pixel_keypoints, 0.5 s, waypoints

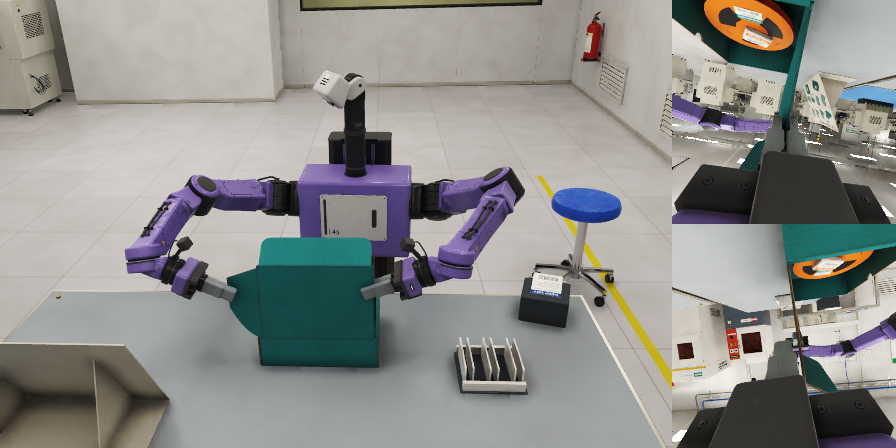R -242 159 1402, 92 39 6, 9 -38 92, 0. L 73 153 1397, -90 34 27, -11 43 -90, 7. Base. Camera 1744, -3 -91 -42

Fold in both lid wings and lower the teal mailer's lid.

R345577494393613489397598504 L580573500530602502531595498 B500500500
